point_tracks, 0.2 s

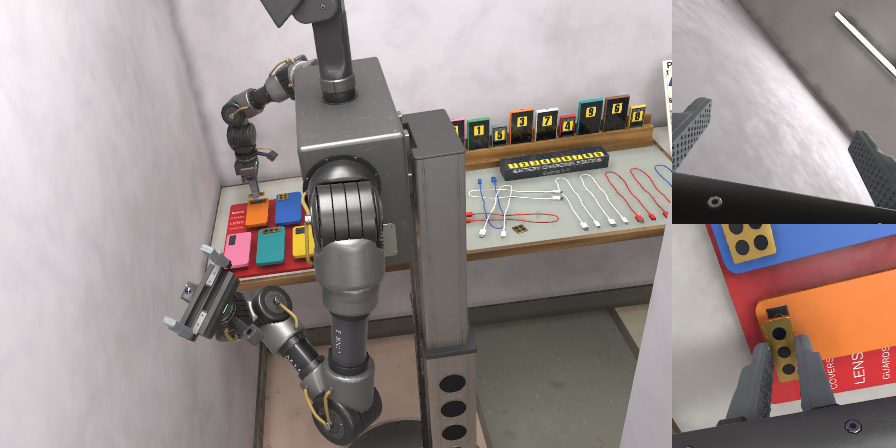R -259 -103 2055, 13 81 57, 5 57 -82, 19. L -220 95 965, -13 -35 -93, 40 -87 28, 110. Base. Camera 1972, -13 -81 -57
0: (246.9, 158.8, 1.986)
1: (255.0, 187.8, 2.071)
2: (254.3, 194.2, 2.039)
10: (214.1, 304.2, 1.077)
11: (209.5, 247.7, 0.983)
12: (169.6, 324.8, 0.947)
base: (0.000, 0.000, 0.000)

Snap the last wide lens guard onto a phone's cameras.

0: (248.2, 162.9, 1.995)
1: (256.1, 193.1, 2.072)
2: (255.8, 196.5, 2.055)
10: (214.1, 304.2, 1.077)
11: (209.5, 247.7, 0.983)
12: (169.6, 324.9, 0.947)
